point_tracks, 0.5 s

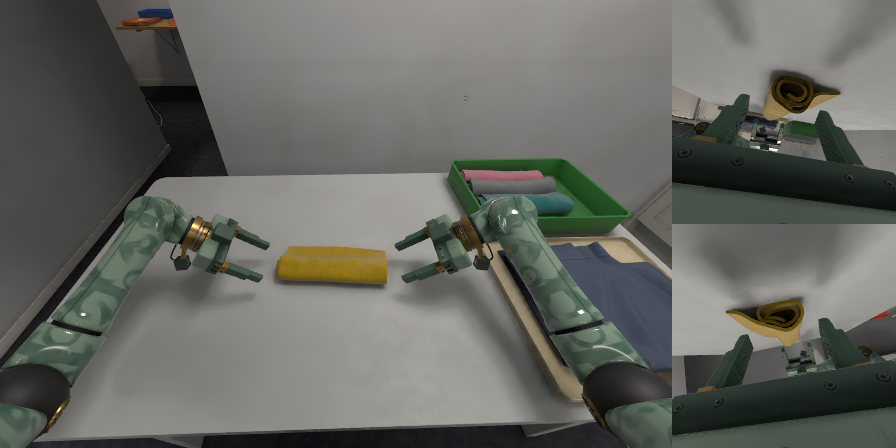R 150 80 575, -79 44 43, 0 70 -72, 77. L -166 79 576, 79 43 45, -1 -71 70, 76. Base. Head 0 45. Camera 522, 0 -71 -71
0: (458.2, 236.8, 0.523)
1: (399.8, 243.2, 0.609)
2: (408.3, 278.7, 0.540)
10: (203.5, 237.0, 0.522)
11: (262.9, 242.5, 0.610)
12: (254.4, 278.1, 0.542)
base: (0.000, 0.000, 0.000)
head: (-0.003, 0.784)

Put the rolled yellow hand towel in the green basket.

0: (457.7, 233.0, 0.515)
1: (399.7, 240.4, 0.605)
2: (408.4, 277.3, 0.535)
10: (203.9, 232.6, 0.515)
11: (262.8, 239.4, 0.607)
12: (254.0, 276.3, 0.537)
head: (-0.005, 0.783)
